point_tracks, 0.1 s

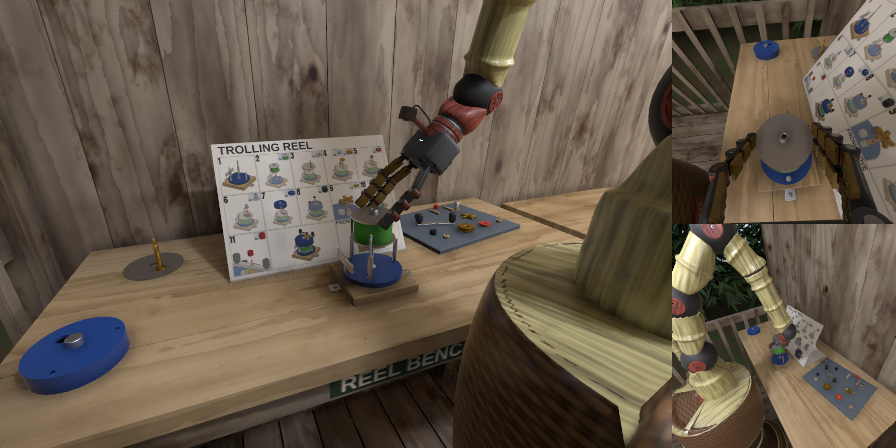R 78 -24 599, -64 76 11, -27 -36 90, 86. Camera 361, -1 -93 -38
0: (417.9, 161.4, 0.585)
1: (387.3, 220.1, 0.551)
2: (365.9, 202.1, 0.646)

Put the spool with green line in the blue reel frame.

0: (417.1, 173.7, 0.595)
1: (385.9, 230.9, 0.565)
2: (366.9, 213.6, 0.651)
